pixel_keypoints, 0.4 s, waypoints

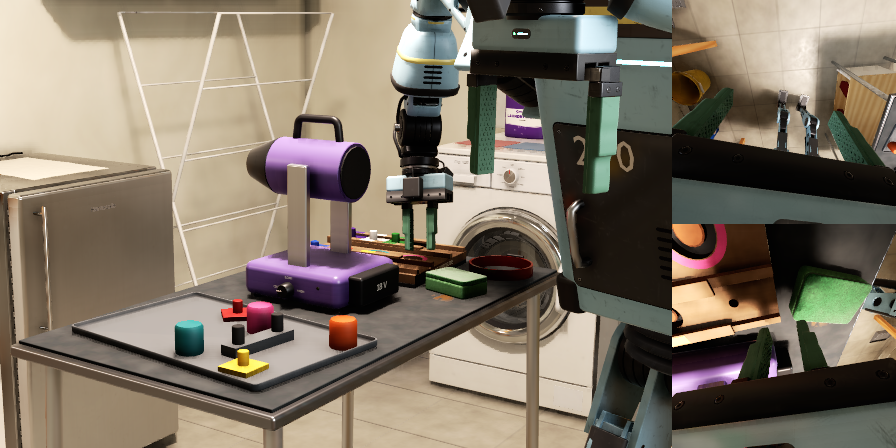R 149 35 1870, 0 99 -11, 91 -4 -41, 30. L 161 -45 847, -1 98 20, -61 -16 78, 110. Base. Camera 483, 0 -98 -20

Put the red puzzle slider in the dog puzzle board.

R592455426588565422618558424 L704189500 B500500500
